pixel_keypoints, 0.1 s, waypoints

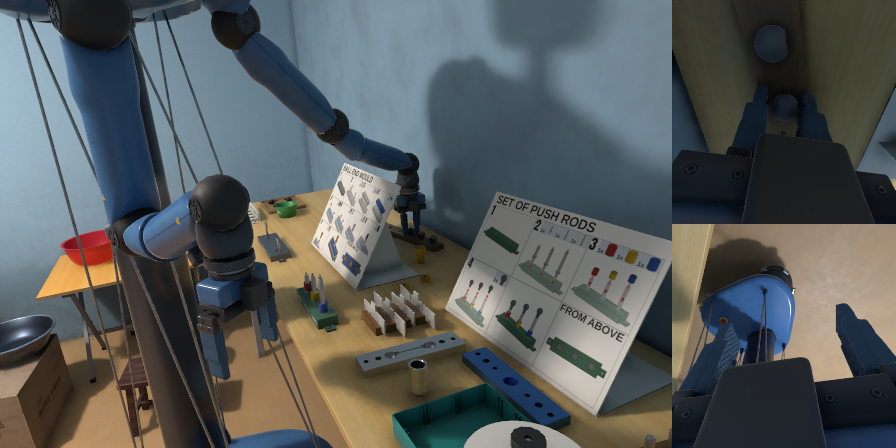R -132 183 703, 10 95 31, -53 31 -79, 94. L 250 21 1607, 10 95 31, -98 15 -14, 30. Base. Camera 573, -10 -95 -31

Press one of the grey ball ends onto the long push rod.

R396572501 L572456500567509500580507500 B500500500
